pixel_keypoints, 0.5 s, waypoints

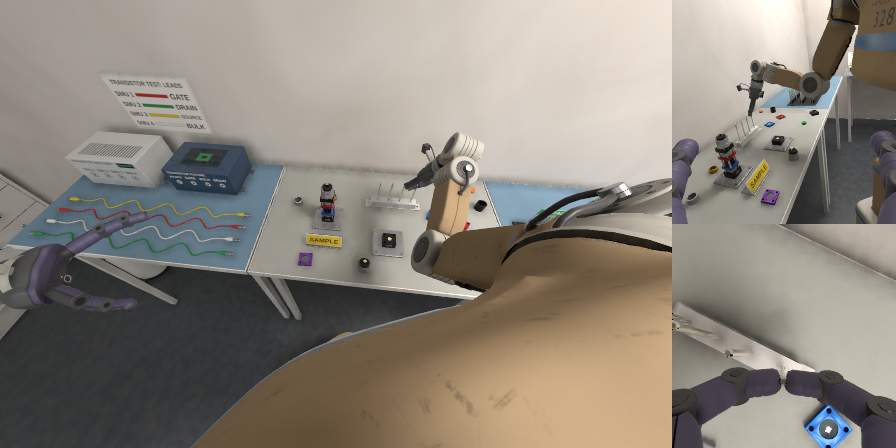R 271 -125 761, -12 21 97, 95 -25 17, 1, tips 0 -10 129, 0 8 130. L -318 52 348, 96 -19 22, 28 85 -46, 126, tips 0 75 146, 0 -74 147. Base. Camera 646, 0 -58 -81

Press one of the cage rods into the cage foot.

R602410465580436472582435470t500515490i500479484 L200576500 B500500500
